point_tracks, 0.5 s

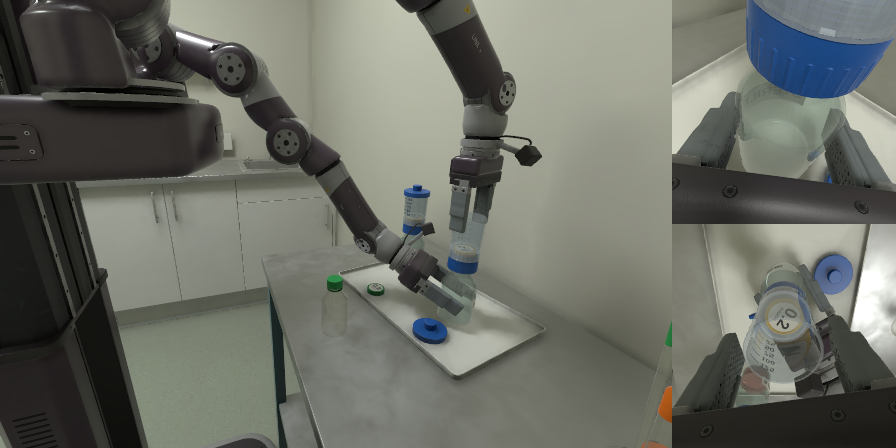R 255 -6 594, -1 95 32, -77 20 -60, 73. L 255 154 649, 78 56 -26, -48 28 -83, 70. Base. Camera 406, 1 -95 -33
0: (478.3, 155.9, 0.556)
1: (480.4, 215.2, 0.622)
2: (455.2, 224.5, 0.566)
10: (408.5, 262.3, 0.681)
11: (453.4, 307.6, 0.612)
12: (460.2, 287.0, 0.687)
base: (0.000, 0.000, 0.000)

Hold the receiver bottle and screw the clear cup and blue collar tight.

0: (478.0, 156.0, 0.556)
1: (456.2, 212.6, 0.638)
2: (482.6, 227.9, 0.551)
10: (408.5, 262.3, 0.681)
11: (453.9, 306.0, 0.617)
12: (459.8, 288.3, 0.682)
